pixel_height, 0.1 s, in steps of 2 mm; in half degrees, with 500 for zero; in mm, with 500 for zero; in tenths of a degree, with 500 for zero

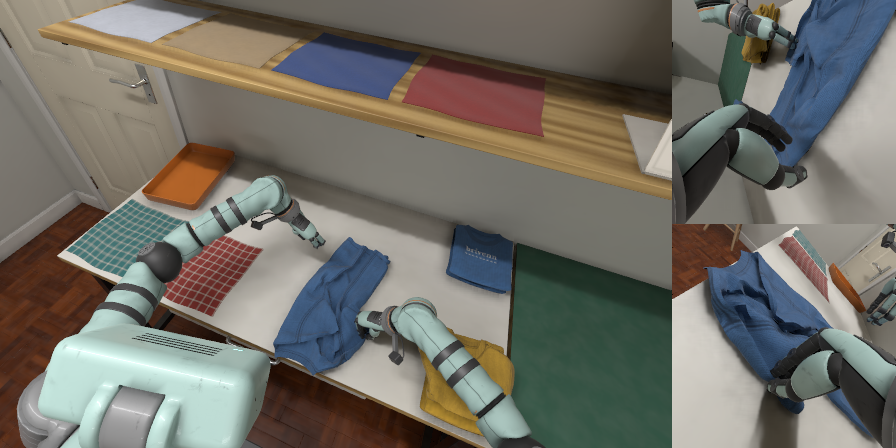R 116 827 379, 0 100 0, -82 0 57, 1, tips 12 31 105, 18 43 106, 4 46 106. L -37 743 613, 13 94 32, -85 -6 52, 30, tips 13 -18 104, 17 -61 105, 4 -61 105. Base. Camera 1641, 4 74 67, 100 -5 0

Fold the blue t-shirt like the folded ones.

R364333407500500500499t500506500i500496499m500495500 L309240449500500500501t500500500i500500500m500499500
